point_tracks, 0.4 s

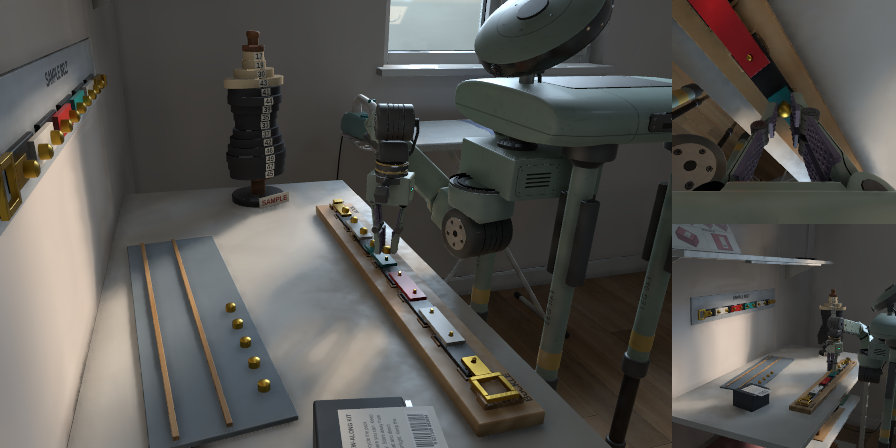R 104 39 1111, -2 93 37, -95 -14 30, 16. Base. Camera 514, 2 -93 -37
0: (389.6, 185.8, 1.068)
1: (395.1, 243.7, 1.106)
2: (377.6, 241.1, 1.117)
base: (0.000, 0.000, 0.000)

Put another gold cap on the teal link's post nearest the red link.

0: (389.5, 187.3, 1.069)
1: (394.5, 245.0, 1.107)
2: (378.1, 242.5, 1.118)
